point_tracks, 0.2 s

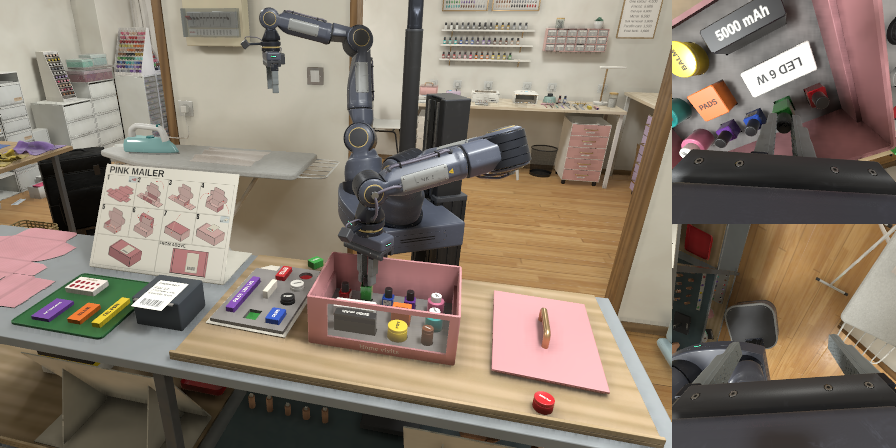R -223 -483 1668, 0 92 40, -27 -38 88, 110. L 74 128 1110, 0 92 40, -73 -27 63, 17. Base. Camera 655, 0 -92 -40
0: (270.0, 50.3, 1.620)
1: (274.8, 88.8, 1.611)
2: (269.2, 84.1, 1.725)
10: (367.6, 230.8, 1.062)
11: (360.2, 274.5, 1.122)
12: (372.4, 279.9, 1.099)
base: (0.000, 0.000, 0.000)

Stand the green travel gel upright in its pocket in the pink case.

0: (270.1, 50.4, 1.621)
1: (274.9, 88.8, 1.611)
2: (269.2, 84.1, 1.726)
10: (367.6, 232.2, 1.064)
11: (362.9, 277.0, 1.118)
12: (369.5, 280.0, 1.106)
